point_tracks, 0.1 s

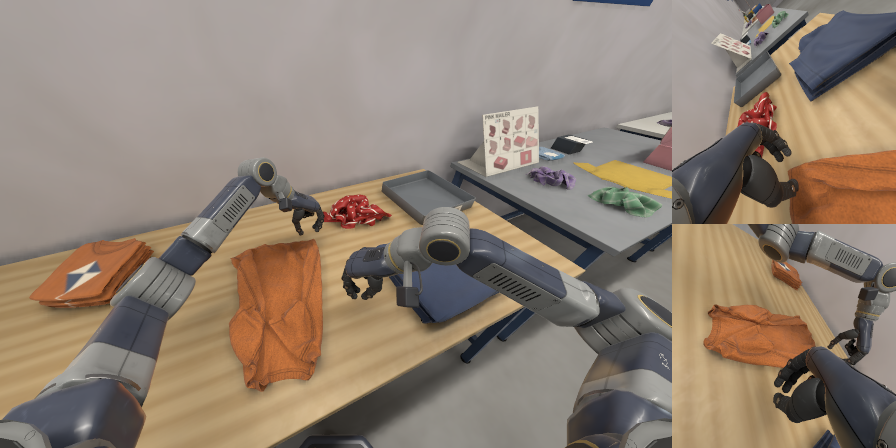R 55 154 497, 0 76 65, -91 -27 32, 6, tips 15 38 124, 24 58 125, 7 58 125, -10 40 66, -21 39 59. L -85 16 691, -3 77 63, -87 29 -40, 33, tips 15 -23 125, 24 -71 126, 6 -71 125, -10 -40 66, -22 -39 60. Base. Head 0 40. Camera 1386, 0 -76 -65
0: (364.0, 256.3, 0.419)
1: (365.3, 294.4, 0.493)
2: (354.4, 290.2, 0.501)
3: (0.015, 0.038, 0.124)
4: (0.024, 0.058, 0.125)
5: (0.007, 0.058, 0.125)
6: (-0.010, 0.040, 0.066)
7: (-0.021, 0.039, 0.059)
10: (305.6, 194.9, 0.615)
11: (299.6, 230.7, 0.681)
12: (315.3, 225.5, 0.702)
13: (0.015, -0.023, 0.125)
14: (0.024, -0.071, 0.126)
15: (0.006, -0.071, 0.125)
16: (-0.010, -0.040, 0.066)
17: (-0.022, -0.039, 0.060)
base: (0.000, 0.000, 0.000)
head: (-0.001, 0.701)

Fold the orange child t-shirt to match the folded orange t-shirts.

0: (346.9, 270.8, 0.409)
1: (351.6, 307.8, 0.482)
2: (338.8, 302.7, 0.492)
3: (0.015, 0.034, 0.125)
4: (0.024, 0.060, 0.126)
5: (0.007, 0.059, 0.126)
6: (-0.010, 0.040, 0.067)
7: (-0.021, 0.039, 0.060)
10: (307.5, 196.7, 0.631)
11: (301.0, 231.4, 0.697)
12: (316.5, 226.5, 0.718)
15: (0.007, -0.071, 0.126)
17: (-0.021, -0.039, 0.060)
